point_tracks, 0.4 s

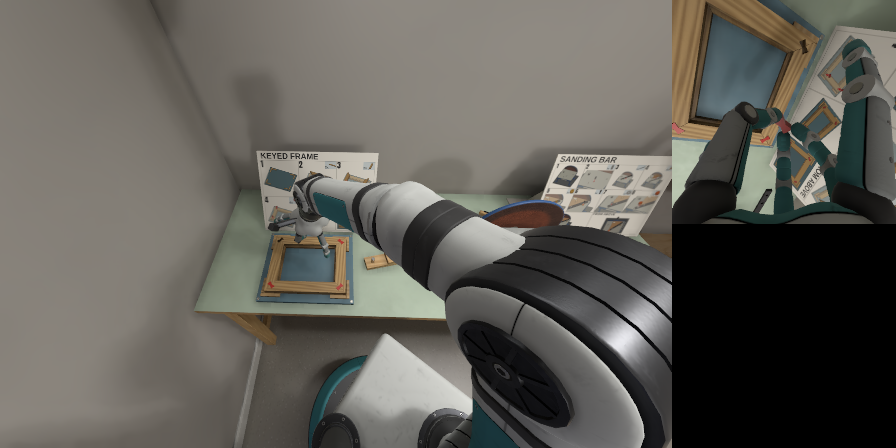R -90 20 714, -17 34 92, 53 -76 38, 20, tips 0 -18 147, 95 -31 142, 10 14 147, -11 14 147, -94 -31 143. Base. Camera 735, 0 -60 -80
0: (308.9, 215.2, 0.603)
1: (302.9, 234.3, 0.706)
2: (310.2, 224.7, 0.721)
3: (0.000, -0.018, 0.147)
4: (0.095, -0.031, 0.142)
5: (0.010, 0.014, 0.147)
6: (-0.011, 0.014, 0.147)
7: (-0.094, -0.031, 0.143)
base: (0.000, 0.000, 0.000)

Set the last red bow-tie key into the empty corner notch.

0: (276.5, 209.3, 0.659)
1: (278.8, 232.2, 0.755)
2: (284.9, 227.9, 0.765)
3: (0.000, -0.013, 0.144)
4: (0.095, -0.031, 0.143)
5: (0.007, 0.009, 0.144)
6: (-0.008, 0.010, 0.144)
7: (-0.095, -0.031, 0.143)
